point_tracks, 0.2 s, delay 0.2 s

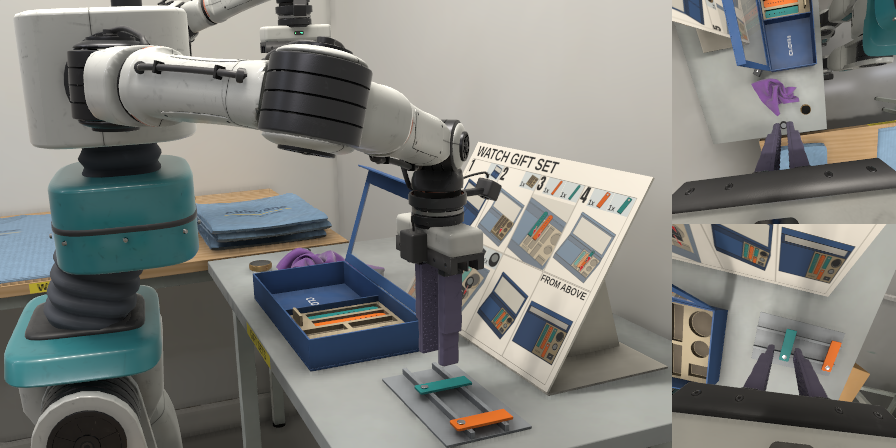R 130 158 962, 4 97 23, 42 20 -89, 36. L -70 -214 1473, 5 97 24, -95 12 -30, 12. Base. Camera 447, -4 -97 -23
0: (436.8, 256.4, 0.934)
1: (425.8, 340.0, 0.987)
2: (449.5, 355.1, 0.937)
10: (295.4, 49.3, 1.445)
11: (291.2, 113.3, 1.468)
12: (306.9, 112.1, 1.478)
base: (0.000, 0.000, 0.000)

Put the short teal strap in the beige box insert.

0: (441.1, 259.0, 0.929)
1: (432.0, 342.5, 0.983)
2: (452.3, 358.6, 0.931)
10: (295.2, 49.6, 1.445)
11: (291.0, 113.5, 1.468)
12: (306.7, 112.3, 1.478)
